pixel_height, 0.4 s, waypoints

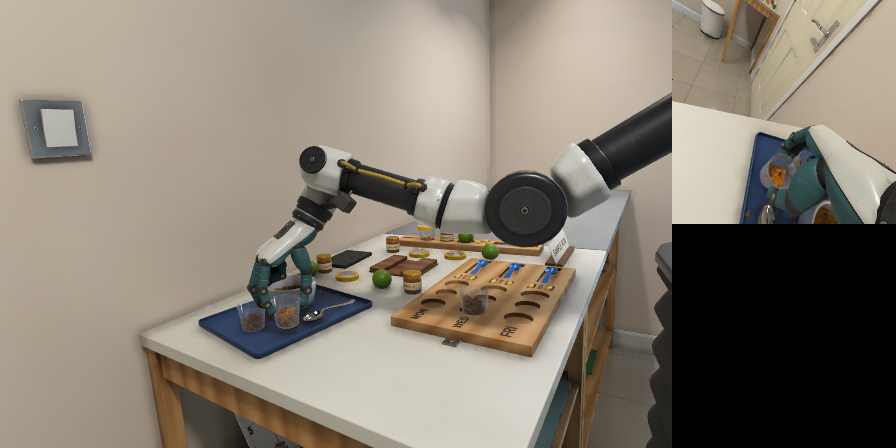R -104 254 673, 0 100 0, -93 0 -38, 42, tips 15 18 124, 24 74 126, 6 74 125, -10 41 62, -21 40 55. Base. Camera 316, -1 18 98, 100 7 0

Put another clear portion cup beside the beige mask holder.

R338283079499510500485t501511499i499493499m500494499r500501496l500500497 B500500500
